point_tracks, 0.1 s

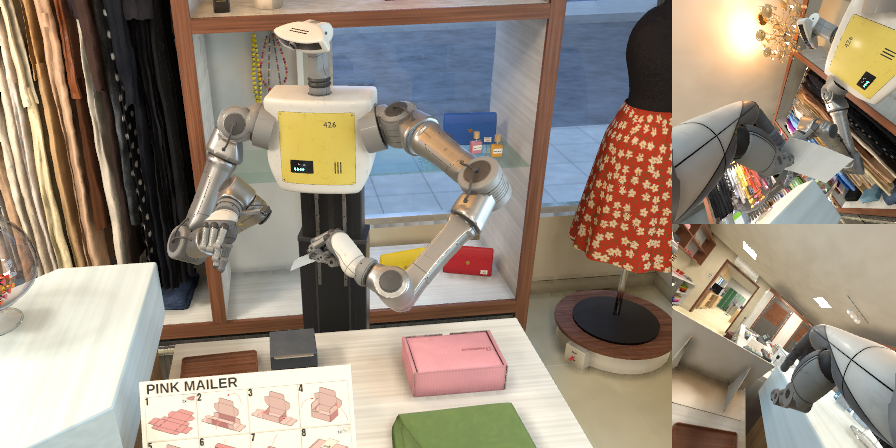R -274 95 1549, -8 97 -22, -13 -23 -96, 18, tips 15 27 134, 17 74 135, 7 47 80, -11 44 71. L -54 67 1538, -75 19 63, 32 94 9, 0, tips 18 -44 133, 18 -55 135, 7 -48 68, -11 -46 60. Base. Camera 1118, -3 -89 -45
0: (224.5, 213.9, 1.576)
1: (220.8, 264.7, 1.567)
2: (215.9, 262.0, 1.531)
3: (0.015, 0.027, 0.134)
4: (0.017, 0.074, 0.135)
5: (0.007, 0.047, 0.080)
6: (-0.011, 0.044, 0.071)
10: (351.2, 242.8, 1.462)
11: (313.2, 255.7, 1.539)
12: (310.5, 247.7, 1.537)
13: (0.018, -0.044, 0.133)
14: (0.018, -0.055, 0.135)
15: (0.007, -0.048, 0.068)
16: (-0.011, -0.046, 0.060)
base: (0.000, 0.000, 0.000)

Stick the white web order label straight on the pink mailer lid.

0: (224.0, 210.7, 1.573)
1: (220.2, 261.7, 1.564)
2: (215.3, 258.8, 1.527)
3: (0.014, 0.026, 0.134)
4: (0.016, 0.075, 0.135)
5: (0.007, 0.047, 0.081)
6: (-0.011, 0.044, 0.072)
10: (351.1, 239.8, 1.459)
11: (313.1, 252.9, 1.536)
12: (310.3, 244.8, 1.534)
13: (0.026, -0.058, 0.128)
14: (0.020, -0.042, 0.130)
16: (-0.011, -0.045, 0.061)
